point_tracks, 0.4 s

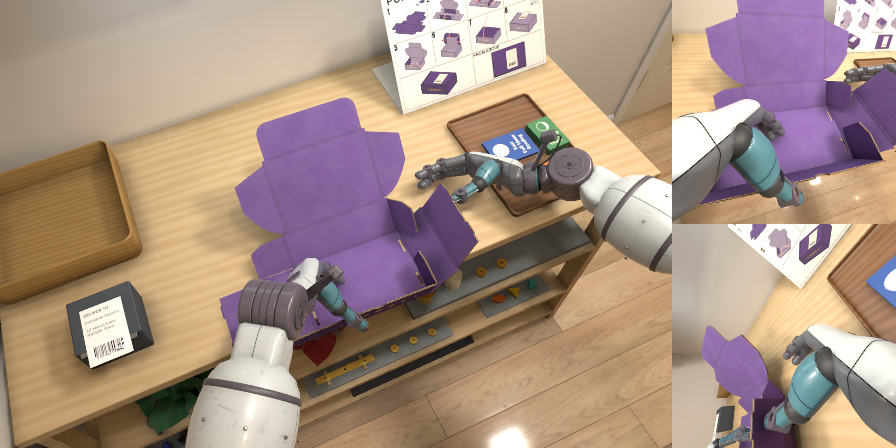R 205 -73 1142, -91 40 -12, -30 -43 85, 99, tips 21 -2 153, 30 118 155, 5 118 155. L 19 142 1049, 62 44 65, 37 56 -74, 99, tips 22 2 154, 30 -116 155, 6 -119 155. Base. Camera 1808, -5 -54 -84
0: (489.2, 163.8, 1.157)
1: (451.0, 198.4, 1.092)
2: (424.0, 175.9, 1.193)
3: (0.021, -0.002, 0.153)
4: (0.030, 0.118, 0.155)
5: (0.005, 0.118, 0.155)
10: (302.3, 275.0, 0.971)
11: (358.1, 322.0, 1.005)
12: (333.2, 279.6, 1.093)
13: (0.022, 0.002, 0.154)
14: (0.030, -0.116, 0.155)
15: (0.006, -0.119, 0.155)
base: (0.000, 0.000, 0.000)

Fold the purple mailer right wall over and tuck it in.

0: (455.6, 168.8, 1.179)
1: (425.7, 198.3, 1.090)
2: (393.4, 187.4, 1.194)
3: (0.023, -0.002, 0.154)
10: (302.3, 277.7, 0.987)
11: (354.9, 319.2, 1.027)
12: (336.7, 288.8, 1.095)
13: (0.022, -0.022, 0.155)
14: (0.030, -0.102, 0.156)
15: (0.006, -0.110, 0.155)
